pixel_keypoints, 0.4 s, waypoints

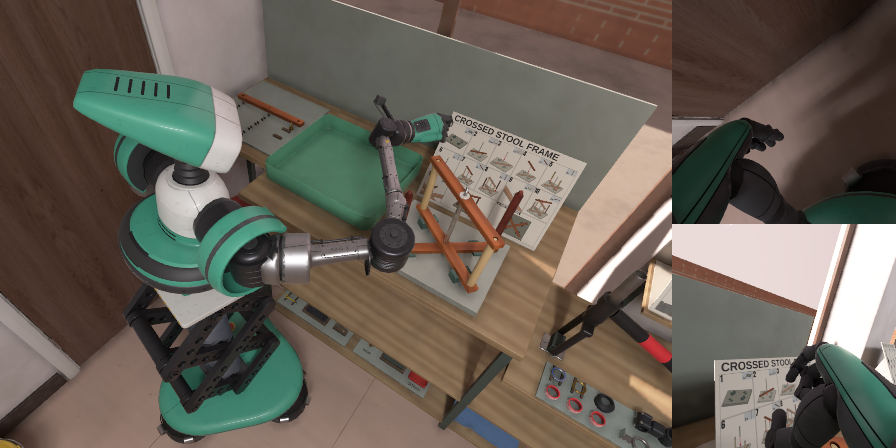R 291 -267 1171, 45 10 89, 85 -36 -39, 21, tips 17 22 107, 17 72 109, 7 43 75, -10 40 66, -21 39 59. L -635 319 1681, 30 83 47, 86 -2 -51, 96, tips 15 12 123, 21 -106 124, 4 -106 125, -13 -107 122, -28 -104 102. Base. Camera 1829, 6 -66 -75

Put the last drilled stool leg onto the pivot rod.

R588342500579375512616349487t499466516i507532516m499558551r500500500l500500500 L335579500 B500500500
